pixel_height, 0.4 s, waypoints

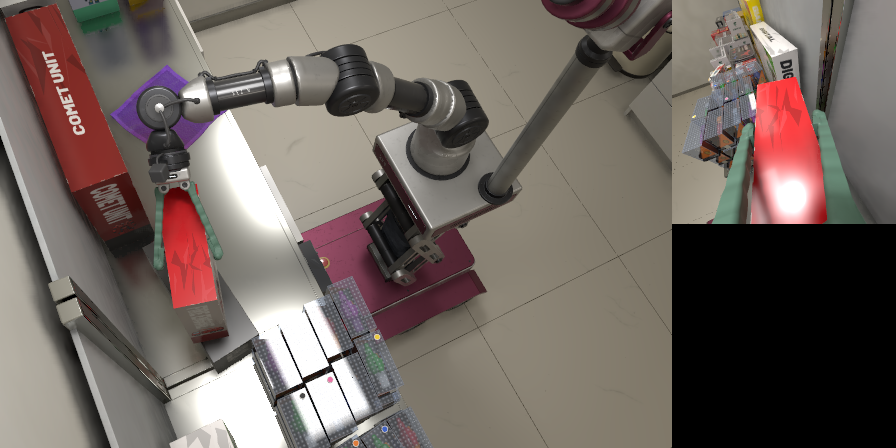R -157 1064 384, 19 56 -81, -97 0 -23, 84. Camera 1837, 9 91 39, 100 -10 0

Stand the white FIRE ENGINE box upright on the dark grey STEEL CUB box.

R186256773501501499512
